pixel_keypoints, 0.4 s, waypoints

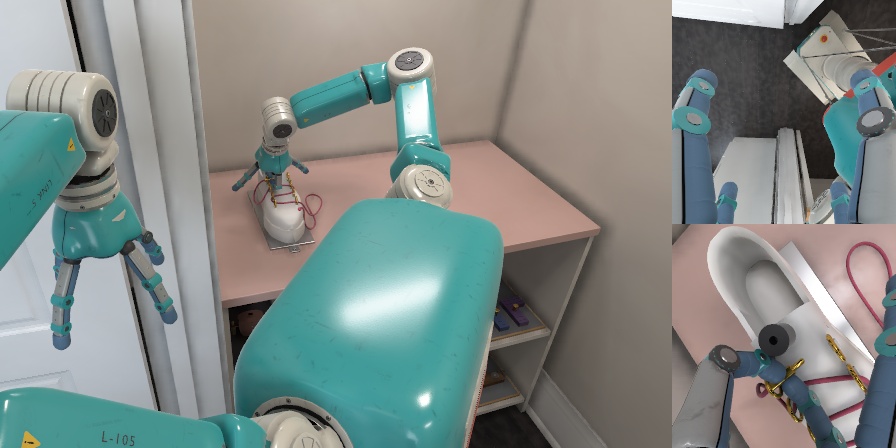R -160 -105 1300, -18 55 82, 41 80 -44, 2, tips 0 -8 111, 92 0 112, 0 8 111, -89 0 115. L -244 77 587, -4 82 57, 39 -51 77, 126, tips 0 73 123, 73 0 123, 0 -73 123, -73 0 123. Base. Camera 761, 5 -82 -57

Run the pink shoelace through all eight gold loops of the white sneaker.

R435396487436428496438437499t500504497i491500506m500494497r502500501 L254465500 B500500500
